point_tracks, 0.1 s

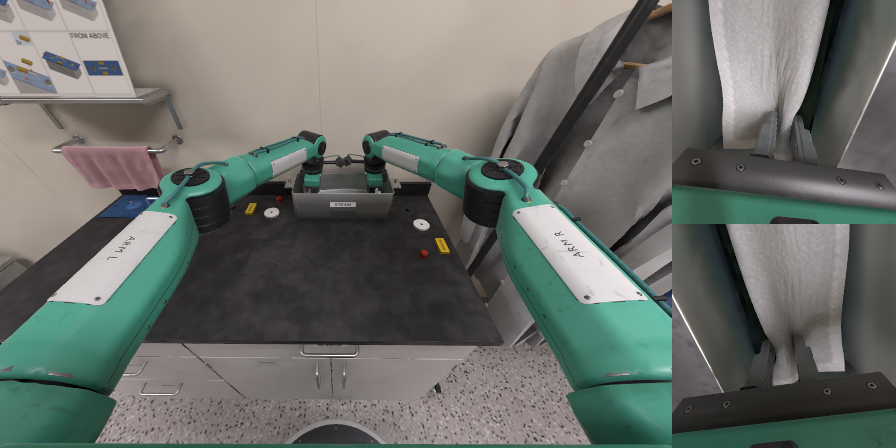R 125 -97 826, 0 69 73, 1 -73 69, 24. L -77 -94 822, -1 69 72, -2 72 -69, 16. Base. Head 0 41. Camera 539, 0 -75 -66
0: (372.9, 168.5, 0.739)
1: (369.5, 200.5, 0.811)
2: (368.5, 192.9, 0.841)
10: (312.0, 169.2, 0.735)
11: (313.7, 200.7, 0.809)
12: (314.5, 194.3, 0.835)
base: (0.000, 0.000, 0.000)
head: (0.002, 0.720)

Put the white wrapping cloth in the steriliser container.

0: (372.6, 168.7, 0.737)
1: (369.3, 201.3, 0.807)
2: (368.1, 193.0, 0.840)
10: (311.9, 169.3, 0.735)
11: (313.5, 201.5, 0.806)
12: (314.5, 194.5, 0.834)
